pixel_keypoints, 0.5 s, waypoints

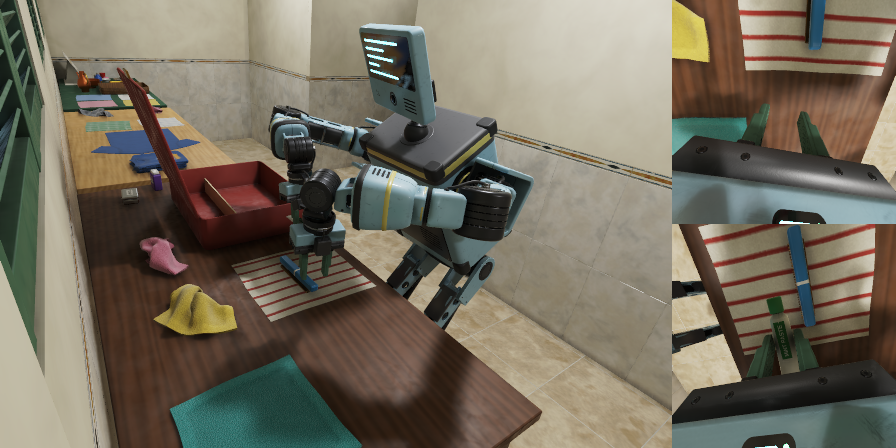R -98 -5 1145, 2 94 34, -83 21 -52, 28. L -49 108 899, -10 84 53, 93 -11 35, 40. Base. Camera 654, 6 -89 -45

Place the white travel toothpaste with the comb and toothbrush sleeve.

R471484475480541473467546477 L481503500490566500465573500 B500500500
